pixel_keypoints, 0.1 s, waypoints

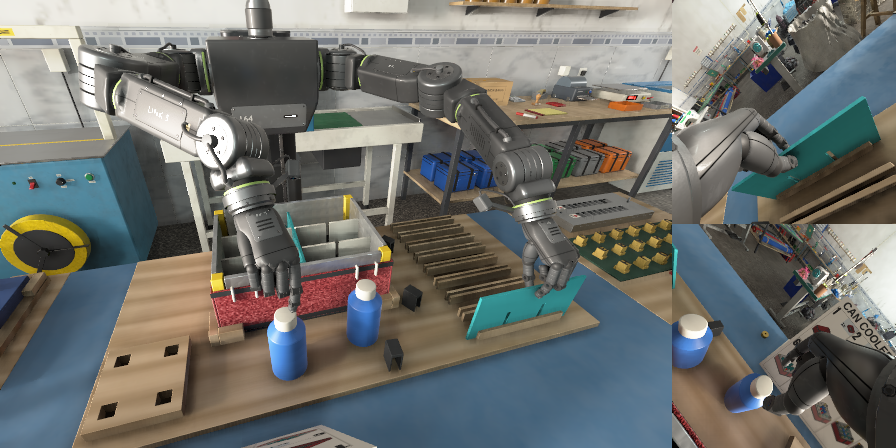R -72 90 444, -1 86 52, 52 45 -73, 31, tips 13 9 105, 13 69 105, 5 36 62, -8 34 56, -18 33 50. L 334 108 550, 0 88 47, -36 -44 82, 0, tips 13 -30 105, 14 -48 106, 6 -37 63, -8 -34 55, -18 -32 50. Base. Camera 482, 1 -85 -52

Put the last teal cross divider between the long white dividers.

R439482500440582497454613504t500500500i500500500m500500500l500500500 L720501500t499497500i500504500m500500499r500499499l500500499 B501500499
